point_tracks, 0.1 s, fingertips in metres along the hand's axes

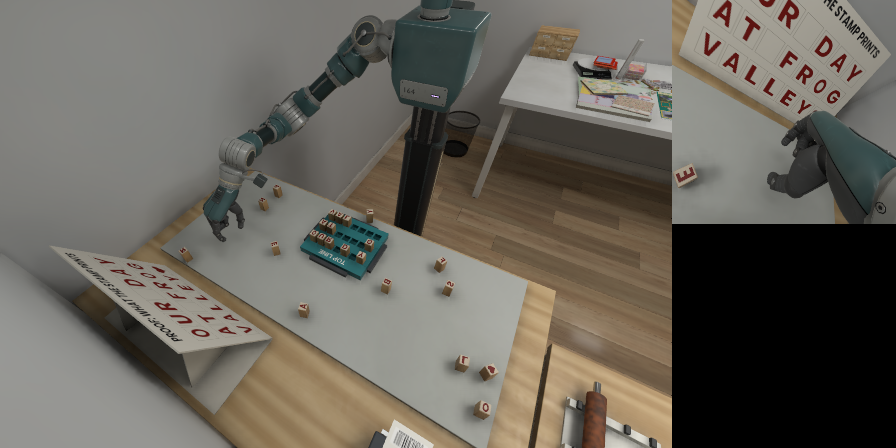R -294 21 873, 5 67 74, -64 60 -49, 28, tips 15 17 125, 15 77 126, 6 43 74, -10 40 66, -22 39 60. Base. Camera 1572, -4 -67 -74
0: (216.2, 199.5, 0.784)
1: (237.2, 225.2, 0.885)
2: (223.6, 235.6, 0.862)
3 thumb: (0.015, 0.017, 0.125)
4 index: (0.015, 0.077, 0.126)
5 middle: (0.006, 0.043, 0.074)
6 ring: (-0.010, 0.040, 0.066)
7 little: (-0.022, 0.039, 0.060)
base: (0.000, 0.000, 0.000)

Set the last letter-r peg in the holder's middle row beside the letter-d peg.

0: (186.3, 204.3, 0.780)
1: (210.6, 230.0, 0.880)
2: (195.8, 240.2, 0.857)
4 index: (0.015, 0.076, 0.126)
7 little: (-0.021, 0.039, 0.060)
